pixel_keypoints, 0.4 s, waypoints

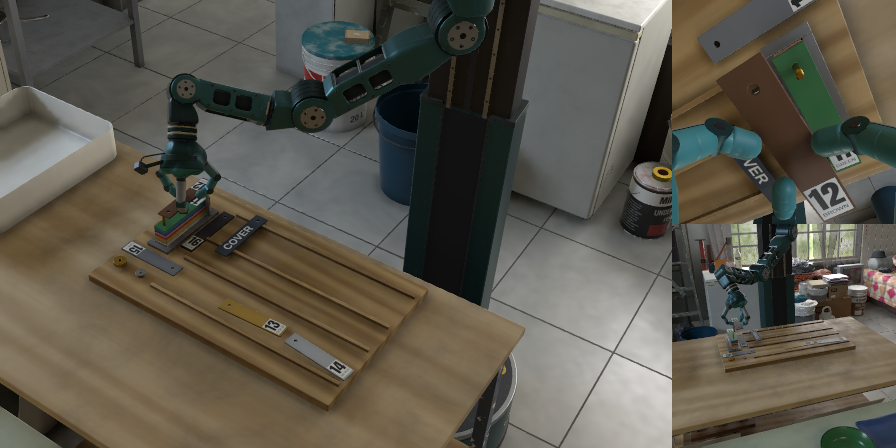R -315 -47 1926, -1 77 64, 4 -64 77, 39, tips 0 -27 136, 27 15 137, -22 13 136. Base. Camera 1326, 3 -77 -64

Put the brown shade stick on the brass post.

R345398501348475504352456498t500502499i494497497m503498499 B500500500
